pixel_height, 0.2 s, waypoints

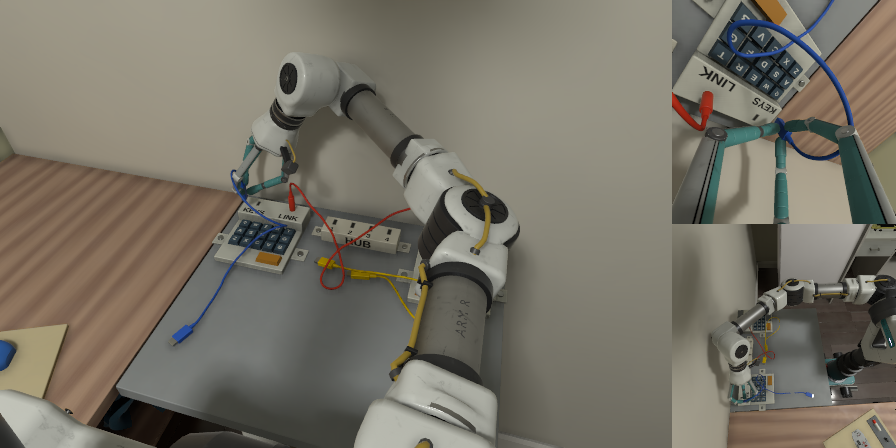R -194 579 765, -49 85 18, -86 -51 6, 12, tips 0 -13 200, 12 1 198, -11 1 197. Base. Camera 673, -1 67 75, 100 2 0

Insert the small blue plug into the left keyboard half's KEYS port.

R254184085494515501488t500500500i481497493m519496493
